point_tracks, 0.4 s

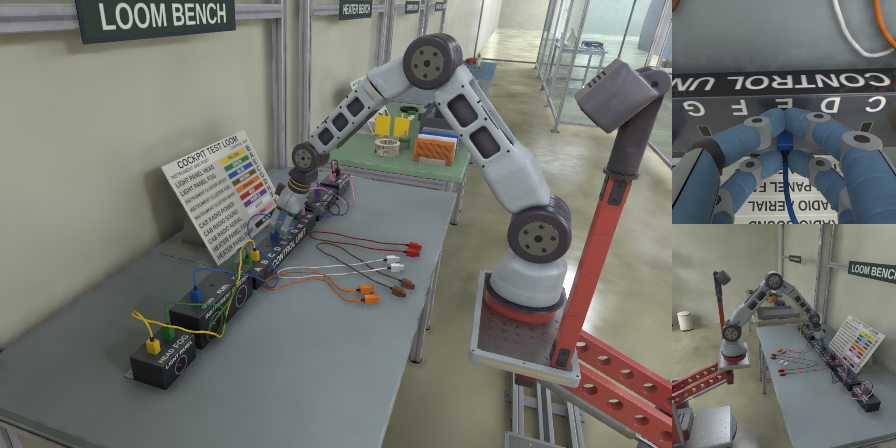R -157 21 1315, -37 78 51, -33 40 -85, 0, tips 18 -4 146, 18 6 146, -18 9 146, -18 -8 146. Base. Camera 679, 4 -90 -44
0: (293.1, 196.0, 1.254)
1: (280.7, 228.8, 1.324)
2: (277.7, 231.8, 1.307)
3: (0.018, -0.004, 0.146)
4: (0.018, 0.006, 0.146)
5: (-0.018, 0.009, 0.146)
6: (-0.018, -0.008, 0.146)
base: (0.000, 0.000, 0.000)

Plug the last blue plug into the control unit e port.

0: (293.1, 200.1, 1.259)
1: (281.2, 232.9, 1.329)
2: (278.2, 235.9, 1.312)
3: (0.018, 0.007, 0.141)
4: (0.018, -0.011, 0.138)
5: (-0.018, -0.009, 0.138)
6: (-0.018, 0.009, 0.138)
